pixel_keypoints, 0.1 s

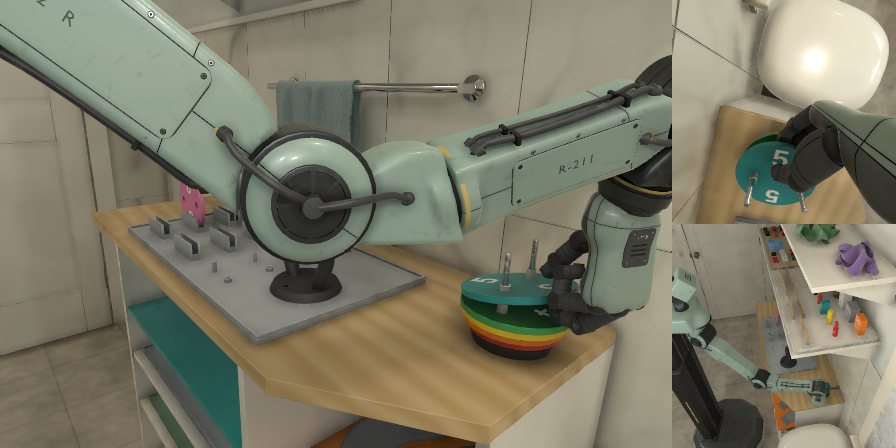R 285 78 586, -26 30 92, 15 95 -27, 20, tips 19 37 148, 33 76 150, 9 77 150, -13 51 69. Base. Camera 345, 1 -96 -29

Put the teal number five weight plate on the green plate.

R791542522710567515724623499t500496500i497507499m499506499r500499507 B500500500
